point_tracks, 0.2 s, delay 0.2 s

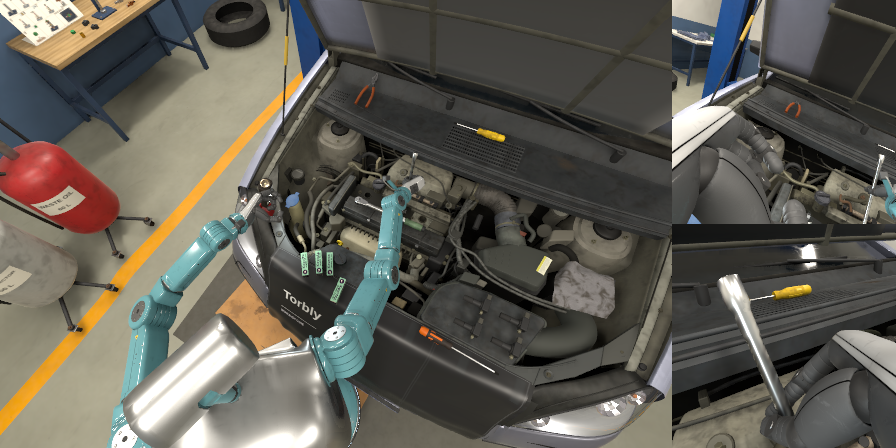R 304 -188 1291, 0 -38 92, 96 -26 -11, 0, tips 16 38 124, 18 51 125, 6 44 65. L -165 -53 997, 91 7 42, 12 90 -42, 18, tips 18 -24 107, 17 -70 108, 7 -43 74. Base. Camera 2006, -7 -48 -88
0: (416.0, 184.9, 1.181)
1: (406.8, 177.6, 1.293)
2: (411.6, 176.3, 1.290)
3: (0.016, 0.038, 0.124)
4: (0.018, 0.051, 0.125)
5: (0.006, 0.044, 0.065)
10: (243.7, 202.5, 0.947)
11: (283.0, 211.4, 0.989)
12: (282.4, 201.0, 1.005)
13: (0.018, -0.024, 0.107)
14: (0.017, -0.070, 0.108)
15: (0.007, -0.043, 0.074)
base: (0.000, 0.000, 0.000)

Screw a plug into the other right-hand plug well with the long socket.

0: (427.9, 206.5, 1.152)
1: (417.6, 192.0, 1.254)
2: (422.7, 191.0, 1.252)
3: (0.016, 0.047, 0.121)
4: (0.018, 0.041, 0.121)
10: (243.7, 202.6, 0.947)
11: (283.1, 211.6, 0.989)
12: (282.4, 201.0, 1.005)
13: (0.017, -0.024, 0.107)
14: (0.017, -0.069, 0.108)
15: (0.007, -0.044, 0.073)
